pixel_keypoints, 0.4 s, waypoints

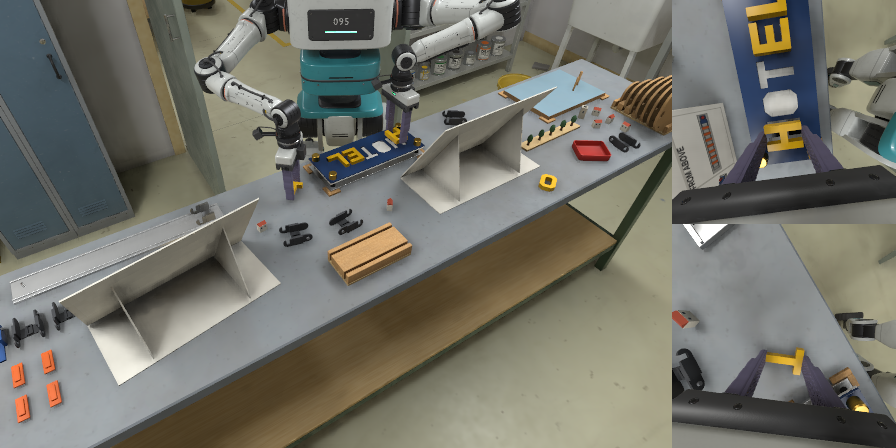R -130 -109 1400, 1 70 71, 19 -70 69, 63. L 197 -296 1508, 1 70 71, -52 -60 60, 63. Base. Camera 940, -1 -70 -71

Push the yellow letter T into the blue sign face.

R454398500453456503460434497 L562317502552358500565373505 B500500500
